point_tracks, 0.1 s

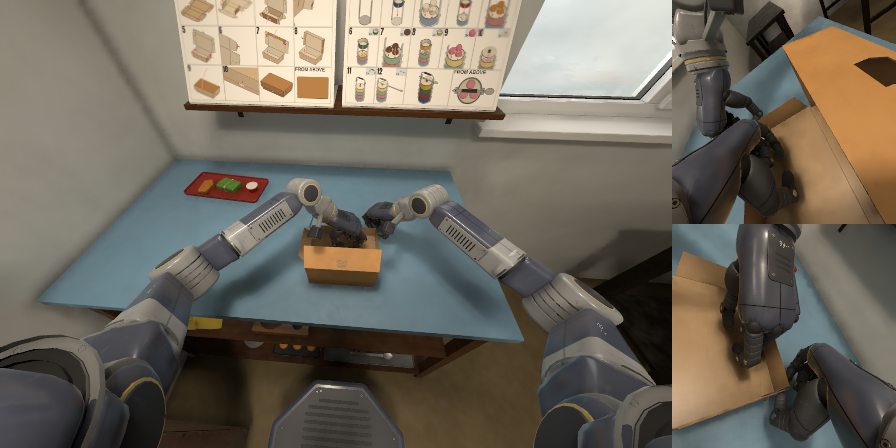R 128 26 726, 1 65 76, -68 -55 48, 9, tips 18 30 106, 18 64 107, 6 43 74, -10 40 66, -21 39 59. L 36 67 695, 0 67 74, -100 5 -4, 12, tips 18 -28 108, 17 -68 110, 6 -44 74, -9 -40 65, -21 -39 59. Base. Head 4 48. Camera 574, 0 -67 -74
0: (379.9, 204.8, 0.635)
1: (378.0, 233.6, 0.719)
2: (371.2, 228.5, 0.733)
3: (0.018, 0.030, 0.106)
4: (0.018, 0.064, 0.107)
5: (0.006, 0.043, 0.074)
6: (-0.010, 0.040, 0.066)
7: (-0.021, 0.039, 0.059)
10: (348.2, 217.9, 0.606)
11: (341.3, 244.9, 0.694)
12: (351.6, 244.3, 0.695)
13: (0.018, -0.028, 0.108)
14: (0.017, -0.068, 0.110)
15: (0.006, -0.044, 0.074)
16: (-0.009, -0.040, 0.065)
17: (-0.021, -0.039, 0.059)
base: (0.000, 0.000, 0.000)
head: (0.071, 0.836)

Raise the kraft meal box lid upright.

0: (379.5, 202.5, 0.643)
1: (378.1, 234.0, 0.718)
2: (371.1, 229.2, 0.734)
3: (0.017, 0.030, 0.106)
4: (0.017, 0.064, 0.107)
10: (344.7, 210.3, 0.592)
11: (337.9, 239.5, 0.678)
12: (347.6, 237.9, 0.683)
13: (0.018, -0.029, 0.108)
14: (0.017, -0.065, 0.108)
15: (0.006, -0.044, 0.073)
